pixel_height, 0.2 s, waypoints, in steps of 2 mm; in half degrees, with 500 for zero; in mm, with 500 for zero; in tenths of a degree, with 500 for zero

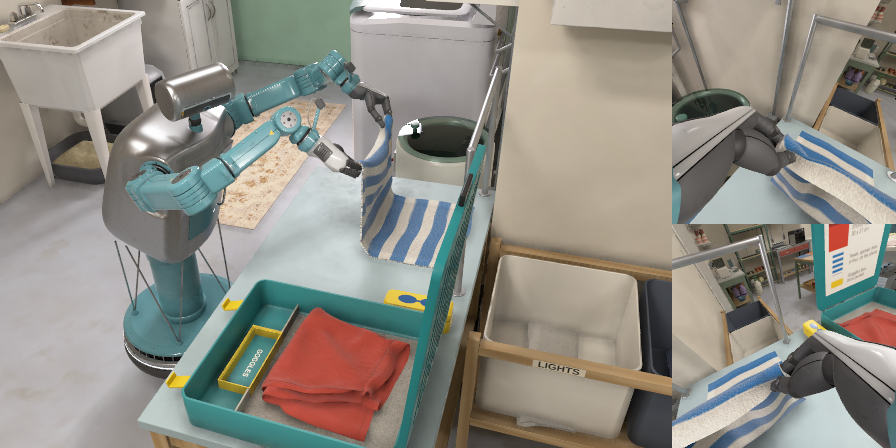R 22 842 1447, 59 65 48, 45 23 -86, 0, tips 16 40 125, 22 50 126, 7 50 125. L 104 842 1690, 22 67 -71, -86 -21 -47, 0, tips 17 -45 122, 21 -55 126, 4 -51 124. Base. Camera 1893, -2 57 82, 100 4 0

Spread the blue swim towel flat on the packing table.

R356167526t504539479i497474486m498488493 L382123526t503472485i498524488m500507496
